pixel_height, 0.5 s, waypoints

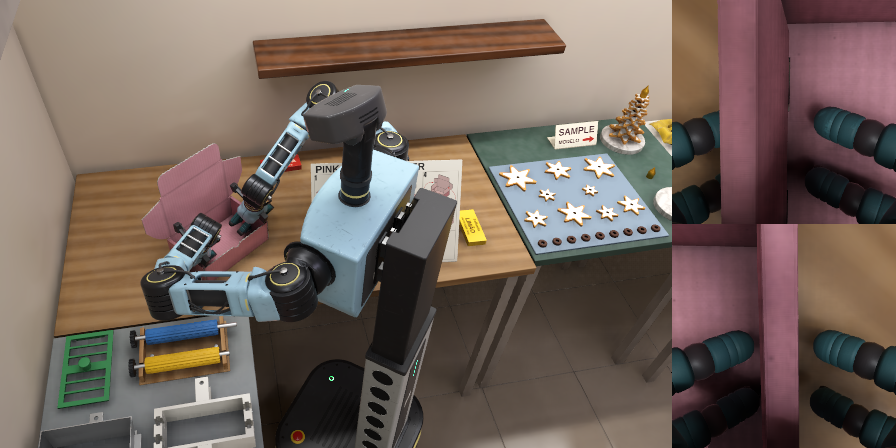R -224 1342 1245, -20 92 32, 66 -12 74, 28, tips 19 -22 109, 19 22 109, -19 23 109, -19 -22 109. L -381 1347 1069, -36 92 17, 65 11 75, 28, tips 19 22 109, 19 -22 109, -19 -22 109, -19 20 106. Base. Camera 1351, 2 73 68, 100 -3 0

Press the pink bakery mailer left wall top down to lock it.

R246215039495499503501t500500500i500501500m500500500r500500500 L185259041502501491499t500500500i500501499m500500499r500503503 B500500500
